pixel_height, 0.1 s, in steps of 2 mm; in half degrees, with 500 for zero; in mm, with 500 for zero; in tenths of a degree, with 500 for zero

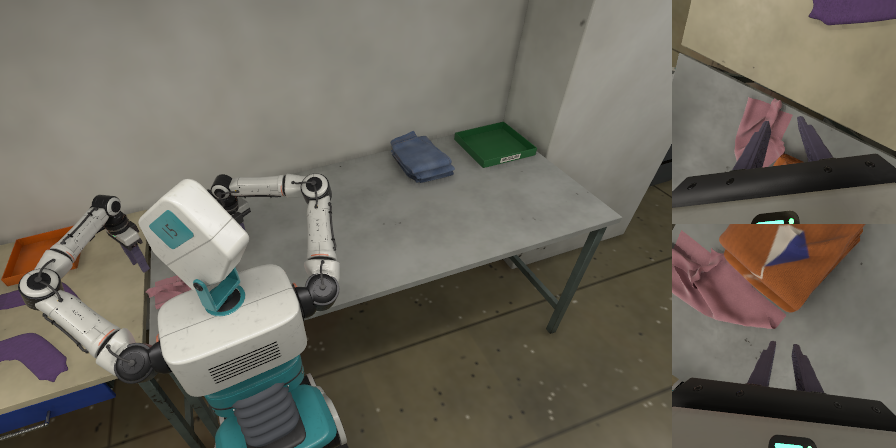R -424 1027 1056, -4 100 2, 64 1 77, 30. L -744 1004 960, 0 100 0, -79 0 61, 50. Base. Camera 1936, -5 67 74, 100 8 0

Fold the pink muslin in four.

R236245448501515500495 L139263466
